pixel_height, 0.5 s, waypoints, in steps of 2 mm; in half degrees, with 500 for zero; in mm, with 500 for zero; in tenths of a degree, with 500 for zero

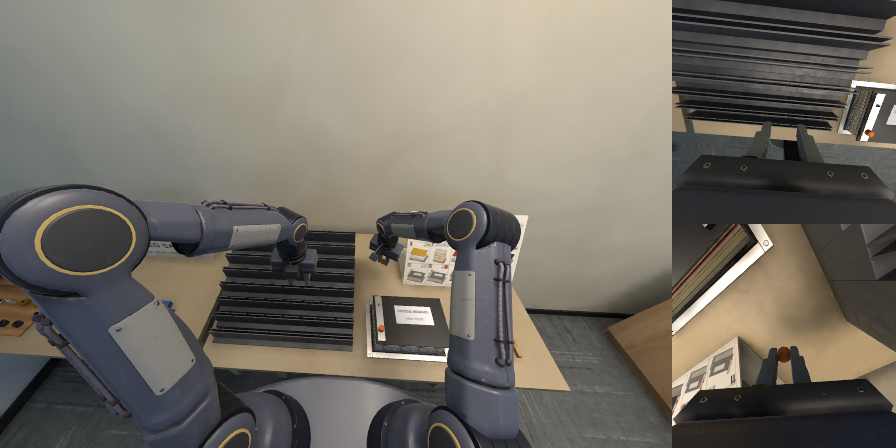R 186 719 523, 7 99 10, -84 0 55, 17. L -106 569 344, 0 100 0, 100 0 -5, 36. Base. Camera 1595, 0 70 71, 100 0 0

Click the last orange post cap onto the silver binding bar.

R381289463499500500483 L298280513500500500500 B500500500
